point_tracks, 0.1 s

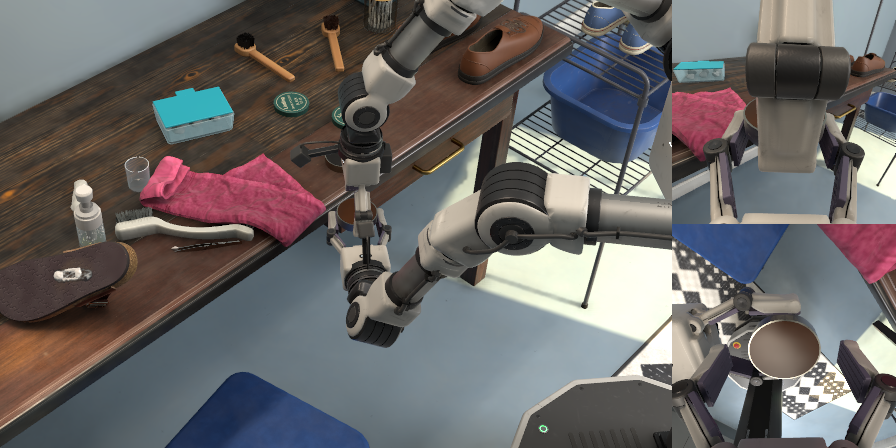R 34 -20 1671, -3 72 69, -11 -69 72, 96. L 33 -7 1689, -11 -68 72, 99 -6 9, 63. Camera 1249, 3 -72 -69
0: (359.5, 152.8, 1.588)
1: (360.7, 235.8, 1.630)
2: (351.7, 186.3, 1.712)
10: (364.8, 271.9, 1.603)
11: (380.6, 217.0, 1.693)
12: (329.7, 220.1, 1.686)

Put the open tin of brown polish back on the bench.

0: (359.0, 153.4, 1.588)
1: (358.6, 227.5, 1.644)
2: (352.7, 195.1, 1.698)
10: (364.5, 272.0, 1.603)
11: (377.3, 217.3, 1.693)
12: (332.5, 220.0, 1.686)
